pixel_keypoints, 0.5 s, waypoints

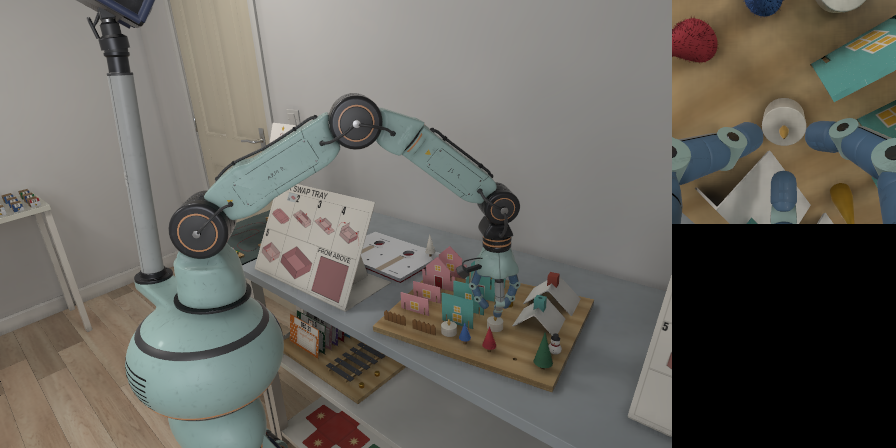R 366 187 1099, 11 92 38, 14 -39 91, 32, tips 0 -24 146, 21 12 147, -21 12 147. Base. Camera 701, -10 -92 -38

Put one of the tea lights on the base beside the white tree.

R658558505659635509656620500t500504501i495497500m504498500 B500500500
